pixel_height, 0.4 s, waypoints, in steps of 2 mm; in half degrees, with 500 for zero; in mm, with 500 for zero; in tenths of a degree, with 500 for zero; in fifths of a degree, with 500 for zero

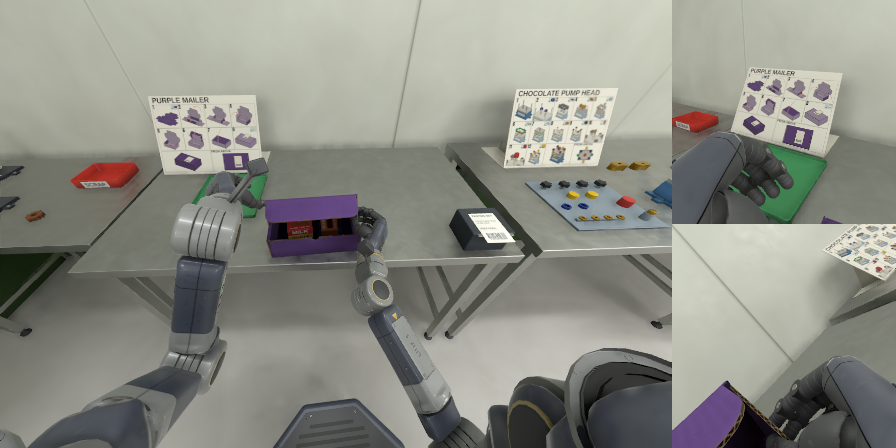R 57 417 460, -52 9 85, 83 -18 53, 2, tips 16 40 123, 22 58 126, 4 56 126, -12 51 121, -28 55 109. L -191 314 413, 24 71 67, 73 32 -60, 42, tips 15 -18 124, 21 -75 125, 4 -76 125, -13 -76 122, -27 -78 109. Base. Head -6 45. Camera 1329, 0 70 71, 100 0 0

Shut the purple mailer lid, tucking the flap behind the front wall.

R355213456500500500498t501507497i499488496m500500500r500500500l500501500 L286190505455535535509t500505500i500495500m500496500r500495500l500495500 B500500500 E501500
